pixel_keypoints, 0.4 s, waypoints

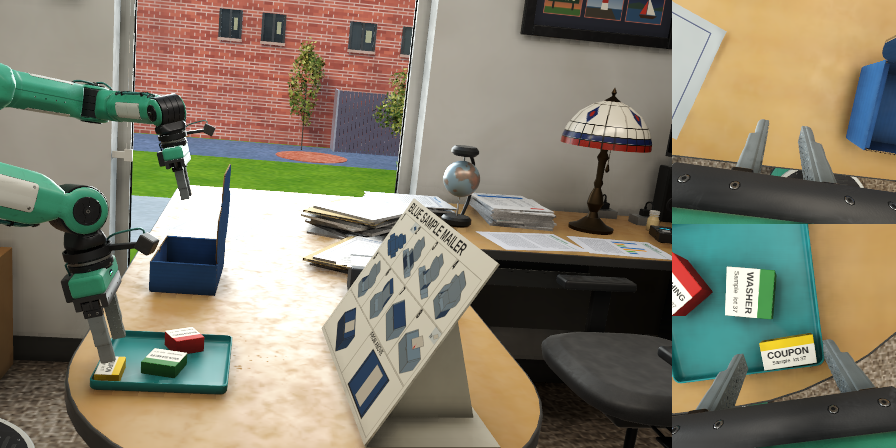R -336 177 1089, 17 95 25, 12 23 -96, 80. L -374 -77 1803, 17 96 24, 7 23 -97, 32. Base. Camera 502, 9 -97 -22

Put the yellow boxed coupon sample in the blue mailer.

R255588503282679503270720503 L339382500 B500500500
